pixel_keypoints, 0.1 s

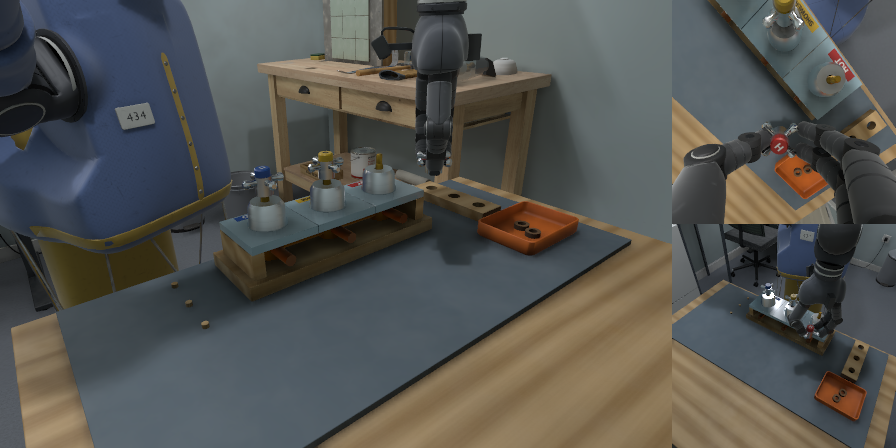R 137 -98 633, 4 91 42, 15 -42 89, 30, tips 0 -27 176, 15 26 178, -15 26 178. Camera 1165, -3 -90 -43

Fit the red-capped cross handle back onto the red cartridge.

R570235553567370562568361538t500509497i500492498m500492498
